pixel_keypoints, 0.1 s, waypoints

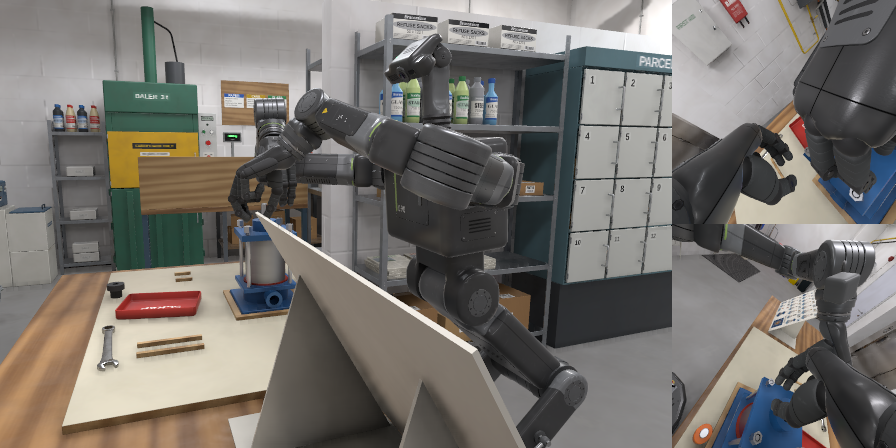R -107 -52 996, 2 100 6, 24 6 -97, 19, tips 15 30 125, 24 64 126, 6 64 126, -10 40 66, -22 40 59. L -150 -18 899, -9 97 22, 100 8 5, 20, tips 15 -30 124, 24 -64 126, 6 -64 126, -10 -40 66, -21 -39 59. Base. Camera 343, 1 -99 -16

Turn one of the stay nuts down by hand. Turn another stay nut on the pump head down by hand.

R445378509445463505451463514t500500500i500500500m500500500r500500500l500500500 L419390535423483529405481528t500500500i500500500m500500500r500500500l499500500 B500500500
